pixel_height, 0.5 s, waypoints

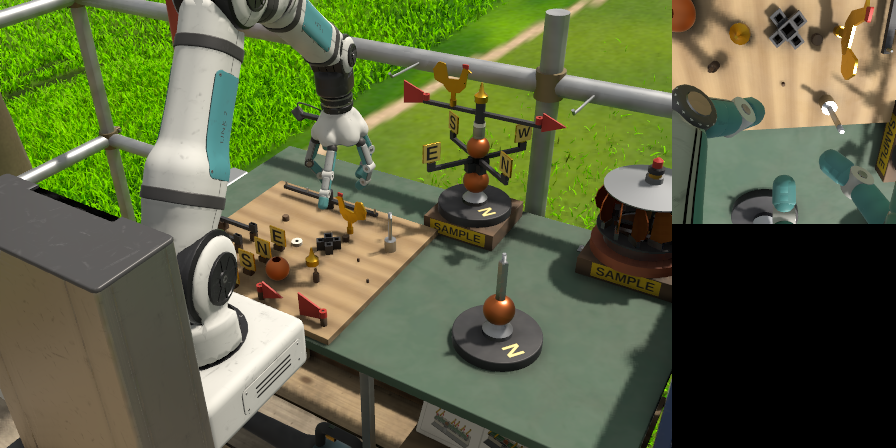R -17 692 1236, 4 100 1, 100 -4 -2, 54, tips 0 -35 147, 113 -37 129, 20 28 146, -20 28 147, -113 -37 129. Base. Camera 901, -3 54 84, 100 5 0

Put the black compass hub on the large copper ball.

R322219087501500501501t500500500i500500500m500500500r500500500l500500500 B500500500
